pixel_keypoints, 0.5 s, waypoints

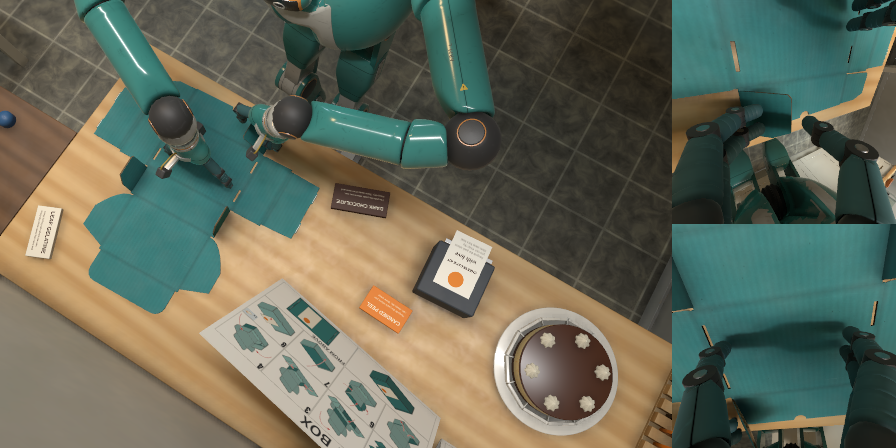R -288 -124 1131, -3 24 97, -84 -54 11, 125, tips 0 -70 147, 12 72 147, -12 72 147. L -172 -203 1120, -42 -9 90, -72 -57 -40, 42, tips 0 29 146, 12 -31 147, -12 -29 147. Base. Camera 1105, -1 -21 -98

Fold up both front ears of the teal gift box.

R338324472382389471333344478t500505499i500491500m500492500 L425326451401312460423354459t500505500i500498499m500495500 B500500500
